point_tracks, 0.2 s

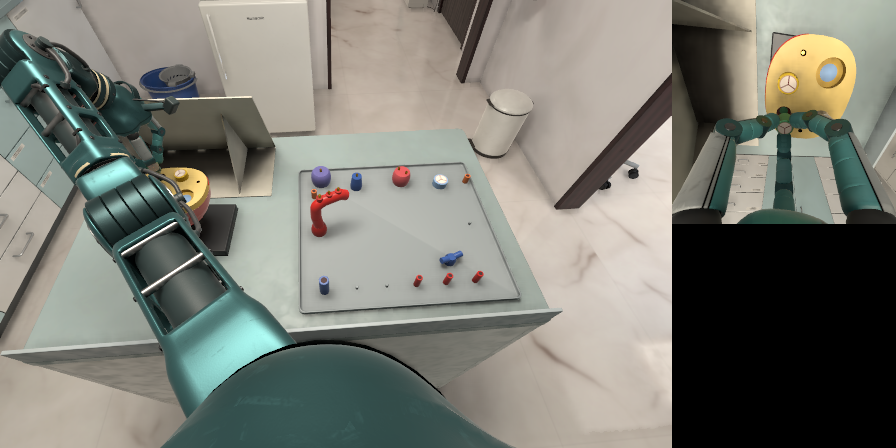R -370 -122 640, 2 59 81, -38 75 -54, 15, tips 0 -15 152, 14 8 152, -14 8 151. Base. Head -5 54. Camera 1506, 0 -58 -81
0: (115.6, 109.3, 0.543)
1: (156.2, 156.2, 0.649)
2: (144.0, 167.6, 0.630)
3: (0.000, -0.015, 0.152)
4: (0.014, 0.008, 0.152)
5: (-0.014, 0.008, 0.151)
base: (0.000, 0.000, 0.000)
head: (-0.086, 0.951)

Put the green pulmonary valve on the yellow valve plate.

0: (120.3, 115.6, 0.553)
1: (156.8, 163.0, 0.656)
2: (150.0, 169.5, 0.645)
3: (0.000, 0.002, 0.142)
4: (-0.009, -0.005, 0.137)
5: (0.009, -0.005, 0.137)
head: (-0.083, 0.951)
